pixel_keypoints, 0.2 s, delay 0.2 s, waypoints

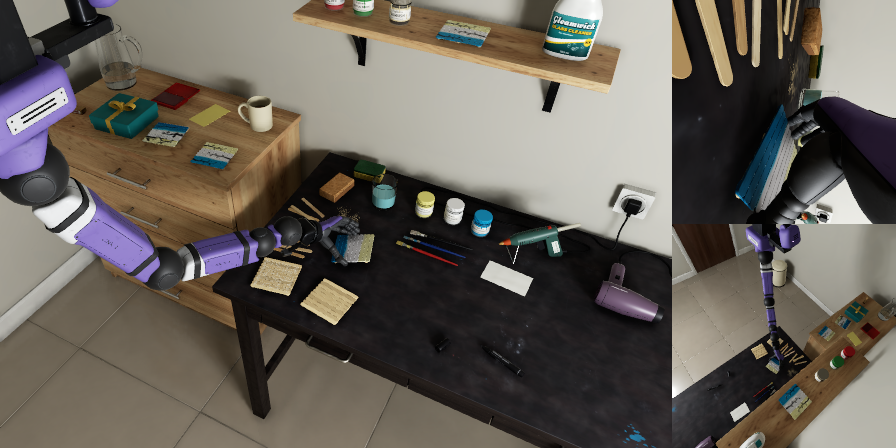R 35 63 1555, 74 56 37, 16 -68 72, 93, tips 16 -18 118, 21 107 118, 4 97 122, -13 96 119, -28 95 101. Base. Camera 1143, 1 -72 -69

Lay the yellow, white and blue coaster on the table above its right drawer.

R483488480511543483517505480t499502500i500497501m500497500r500500500 B500500500
